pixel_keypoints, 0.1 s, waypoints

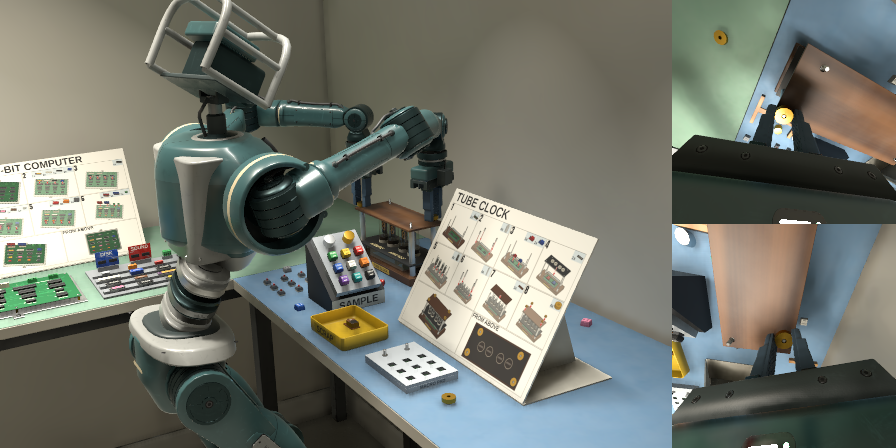R 226 -22 2005, 5 96 29, 65 -25 72, 22. L 65 -58 2150, 5 96 28, 65 19 -73, 24. Base. Camera 1512, -5 -96 -28

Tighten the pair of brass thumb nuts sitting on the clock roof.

R594409500589485505602481495 L523394500527467500523462500 B500500500
